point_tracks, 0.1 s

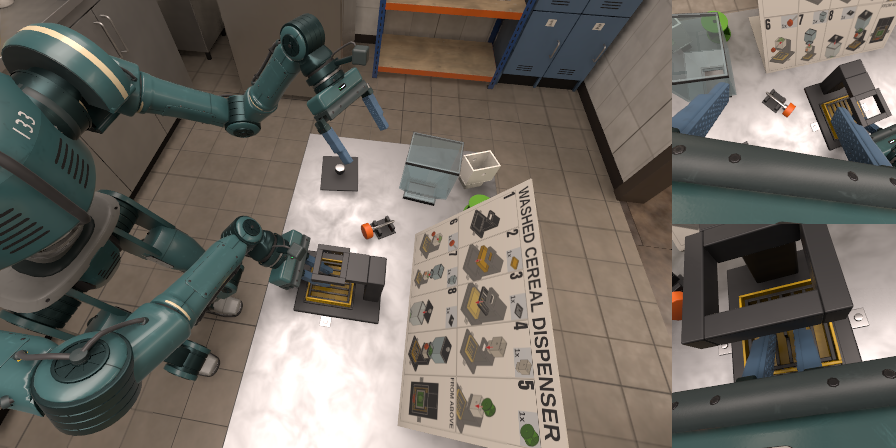R -24 116 700, 73 45 51, -16 85 -51, 20. L 57 -166 624, 55 75 38, -63 66 -40, 110. Base. Camera 708, 0 -51 -86
0: (279.7, 253.8, 0.638)
1: (325.9, 267.1, 0.710)
2: (322.6, 283.8, 0.690)
10: (329.9, 83.8, 0.579)
11: (343.2, 158.4, 0.598)
12: (382.3, 121.6, 0.650)
base: (0.000, 0.000, 0.000)

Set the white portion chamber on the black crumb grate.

0: (267.4, 248.9, 0.620)
1: (316.1, 263.1, 0.692)
2: (312.5, 280.1, 0.672)
10: (329.9, 83.8, 0.579)
11: (343.2, 158.3, 0.598)
12: (382.3, 121.5, 0.650)
